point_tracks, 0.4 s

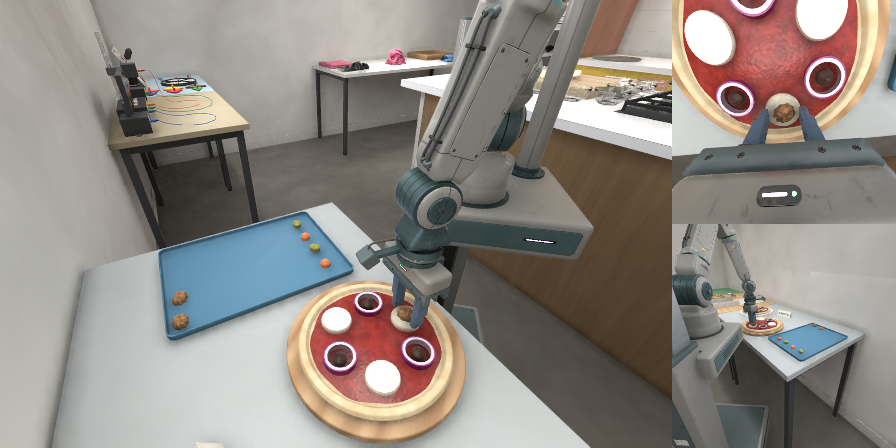R 125 150 555, 0 83 55, -44 -50 75, 43. Base. Camera 1285, -1 -83 -56
0: (416.0, 255.4, 0.488)
1: (417.5, 321.7, 0.531)
2: (395.8, 296.5, 0.578)
base: (0.000, 0.000, 0.000)

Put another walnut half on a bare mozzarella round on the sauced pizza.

0: (410.9, 244.6, 0.478)
1: (413.0, 313.0, 0.521)
2: (391.1, 288.2, 0.568)
